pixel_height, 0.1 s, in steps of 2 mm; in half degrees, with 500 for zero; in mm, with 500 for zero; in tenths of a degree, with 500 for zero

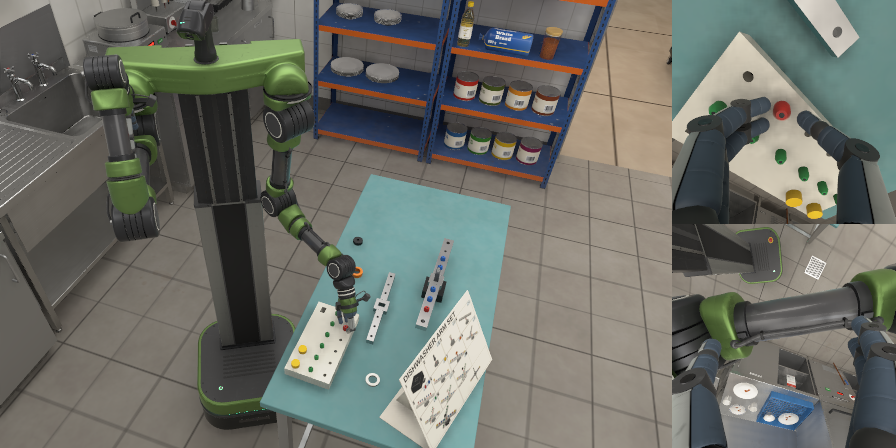R -505 792 1165, 0 100 0, 17 0 -98, 126, tips 0 -75 146, 12 74 147, -12 74 147. L 81 1537 1149, 0 100 0, 35 0 -94, 27, tips 0 22 146, 12 -22 147, -12 -22 147. Base. Camera 2451, 2 68 74, 100 -3 0

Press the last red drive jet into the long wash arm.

R130139829500500500500 L345325452500500500490t500495500i500506500m500505500 B500500500
